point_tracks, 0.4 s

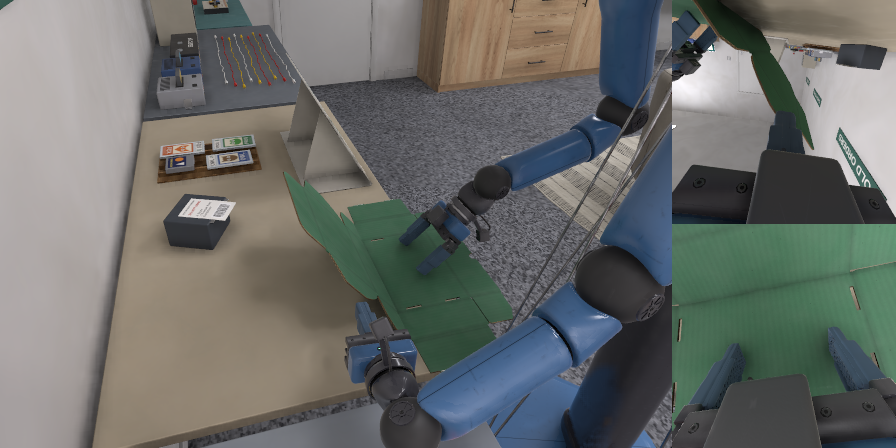R 175 65 1052, -68 68 27, -25 -56 79, 94. L 43 146 771, -22 -48 85, -98 8 -20, 0. Base. Camera 1492, -1 -81 -58
0: (454.2, 215.4, 1.020)
1: (424.0, 268.6, 1.007)
2: (404.4, 237.2, 1.097)
10: (383.9, 366.5, 0.669)
11: (355.7, 312.9, 0.769)
12: (367.5, 311.4, 0.773)
base: (0.000, 0.000, 0.000)

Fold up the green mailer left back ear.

0: (453.9, 218.5, 1.026)
1: (424.8, 272.0, 1.015)
2: (405.3, 240.7, 1.105)
10: (390.2, 363.5, 0.649)
11: (369.7, 320.7, 0.763)
12: (381.0, 324.7, 0.766)
